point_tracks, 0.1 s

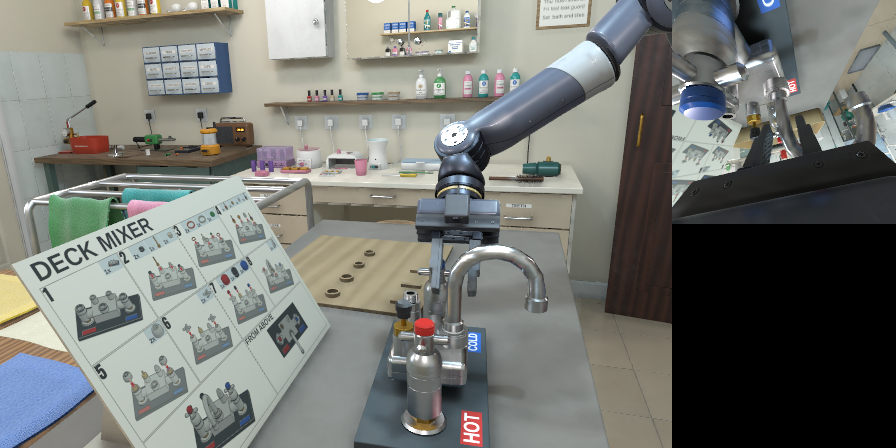R 154 79 658, -17 86 -49, 96 3 -28, 35. Base. Camera 416, -4 -96 -28
0: (457.6, 206.1, 0.716)
1: (431.7, 282.0, 0.665)
2: (474.5, 284.8, 0.650)
base: (0.000, 0.000, 0.000)

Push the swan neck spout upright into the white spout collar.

0: (459.0, 182.9, 0.733)
1: (433.8, 255.1, 0.682)
2: (475.5, 257.2, 0.667)
